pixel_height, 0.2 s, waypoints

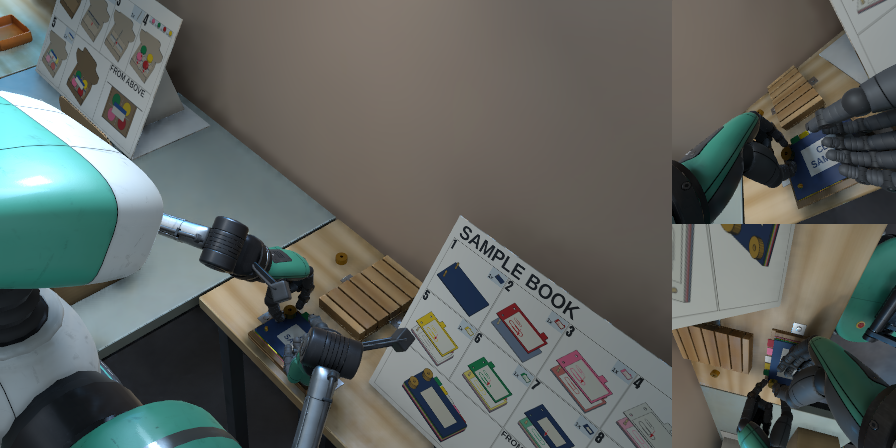R 2 936 776, -22 26 94, 7 97 -25, 17, tips 15 31 125, 21 63 125, 4 63 125, -12 63 121, -28 65 110. L -38 961 839, 0 100 -1, -74 -1 -67, 14, tips 15 -27 124, 15 -68 126, 7 -44 65, -10 -42 58, -22 -41 53. Base. Camera 1000, 3 68 74, 100 -4 0

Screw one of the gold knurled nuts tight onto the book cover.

R313331061499500499501t500500500i500500500m500504500r500499500l500500500 L290306040502400500492t500495500i500506499m499500509r500502508l501501507 B500500500
